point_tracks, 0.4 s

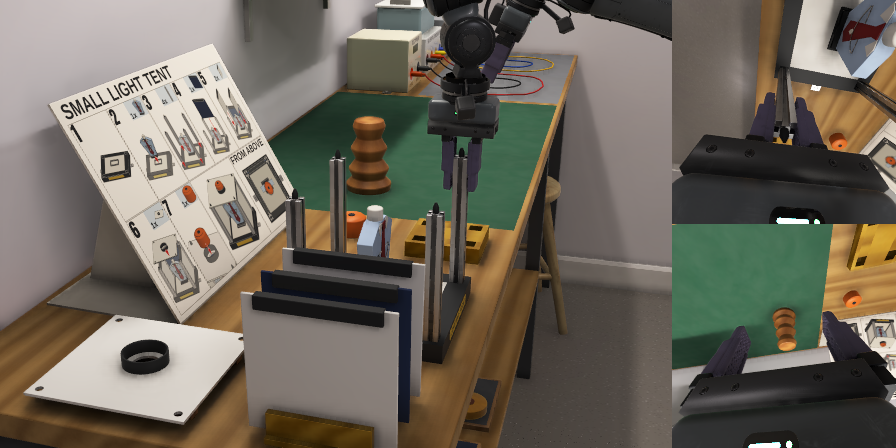R 295 -292 1671, -35 83 43, -30 34 -89, 94. L 184 -64 1305, 1 93 37, -95 -11 29, 25. Base. Camera 606, -1 -93 -36
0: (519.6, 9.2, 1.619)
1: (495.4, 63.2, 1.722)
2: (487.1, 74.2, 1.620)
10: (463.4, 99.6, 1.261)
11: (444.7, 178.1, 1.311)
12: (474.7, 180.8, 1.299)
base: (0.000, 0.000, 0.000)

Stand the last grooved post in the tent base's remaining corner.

0: (519.6, 9.4, 1.619)
1: (495.4, 63.4, 1.722)
2: (487.1, 74.4, 1.620)
10: (463.0, 105.8, 1.265)
11: (452.5, 184.7, 1.311)
12: (465.9, 185.9, 1.305)
